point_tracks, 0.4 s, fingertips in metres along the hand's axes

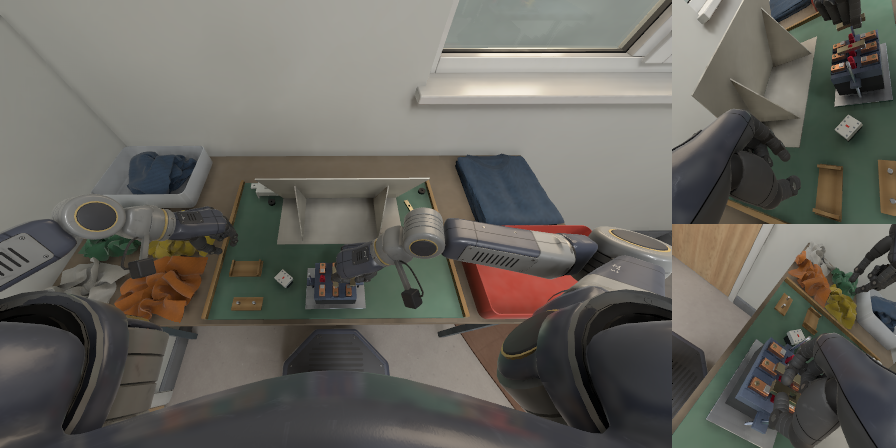R 39 139 554, 1 52 85, -100 2 0, 3, tips 18 33 107, 19 58 108, 7 45 63, -10 42 56, -22 42 51. L -266 54 538, 0 53 85, -82 49 -30, 9, tips 15 -29 125, 15 -64 126, 6 -43 74, -10 -41 66, -21 -39 60. Base. Head 0 58. Camera 1473, 0 -53 -85
0: (353.6, 260.8, 0.452)
1: (355.3, 279.2, 0.554)
2: (346.0, 279.4, 0.554)
3 thumb: (0.018, 0.033, 0.107)
4 index: (0.019, 0.058, 0.108)
5 middle: (0.007, 0.045, 0.063)
6 ring: (-0.010, 0.042, 0.056)
7 little: (-0.022, 0.042, 0.051)
10: (198.2, 218.1, 0.436)
11: (218.3, 248.5, 0.534)
12: (230.0, 242.2, 0.543)
13 thumb: (0.015, -0.029, 0.125)
14 index: (0.015, -0.064, 0.126)
15 middle: (0.006, -0.043, 0.074)
16 ring: (-0.010, -0.041, 0.066)
17 little: (-0.021, -0.039, 0.060)
base: (0.000, 0.000, 0.000)
head: (-0.002, 1.014)

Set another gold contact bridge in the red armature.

0: (352.6, 262.2, 0.458)
1: (353.4, 280.1, 0.560)
2: (345.4, 280.3, 0.560)
3 thumb: (0.018, 0.043, 0.102)
4 index: (0.020, 0.048, 0.103)
5 middle: (0.007, 0.044, 0.063)
6 ring: (-0.011, 0.042, 0.056)
7 little: (-0.021, 0.041, 0.052)
10: (198.3, 218.1, 0.436)
11: (218.4, 248.6, 0.534)
12: (230.1, 242.3, 0.542)
13 thumb: (0.015, -0.030, 0.125)
